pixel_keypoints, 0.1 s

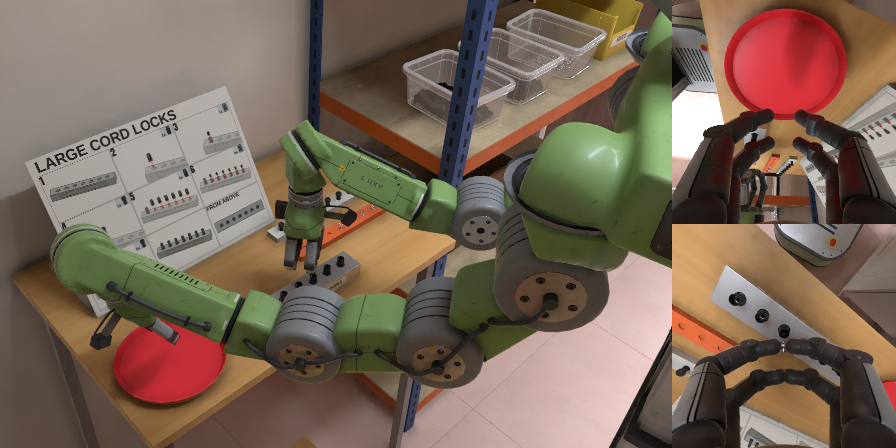R -58 72 1273, -4 77 64, -15 63 -76, 4, tips 18 -10 130, 18 10 131, -18 6 130, -18 -7 130. L -275 157 1109, 20 45 87, -85 -36 38, 21, tips 18 19 146, 18 -19 146, -18 -18 146, -18 19 147. Base. Camera 943, 4 -77 -64

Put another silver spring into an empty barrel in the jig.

R469489505469557503468567506t500502499i500496498m500498499r500502499 L297603500320634501341652499t500501500i500500500m500500500r500500500 B500500500
